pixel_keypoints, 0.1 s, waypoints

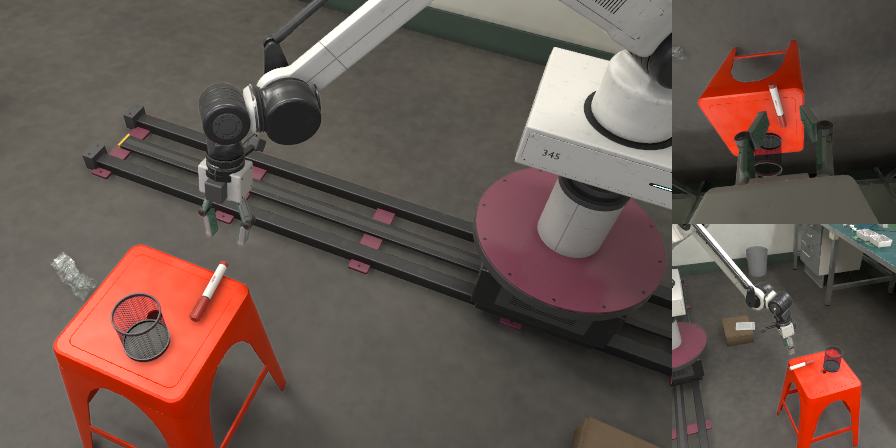R -198 17 1120, -9 76 64, 94 28 -19, 48. Camera 1447, 4 -64 -77

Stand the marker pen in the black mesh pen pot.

R380479543366544540397559540
